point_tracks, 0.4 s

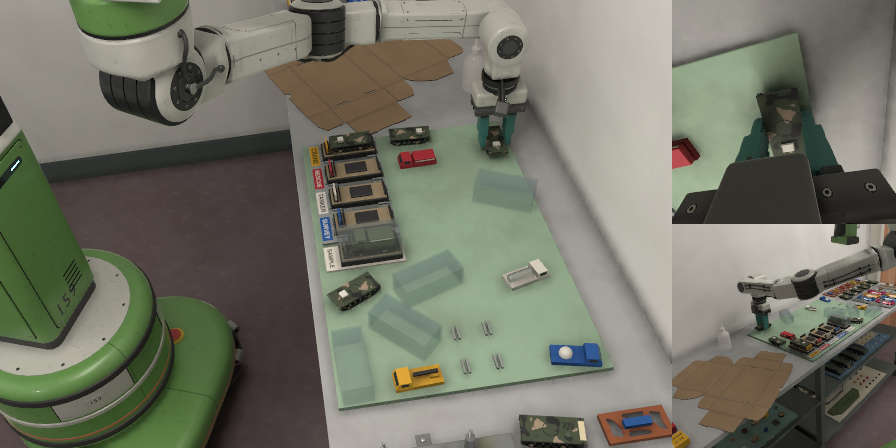R 315 -172 1403, 8 70 71, 100 -10 -1, 38. Base. Camera 935, -8 -70 -71
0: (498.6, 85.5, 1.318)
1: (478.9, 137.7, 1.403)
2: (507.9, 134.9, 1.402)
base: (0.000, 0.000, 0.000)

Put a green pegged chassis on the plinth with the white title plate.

0: (463.0, 73.6, 1.258)
1: (446.8, 125.3, 1.350)
2: (472.5, 129.5, 1.336)
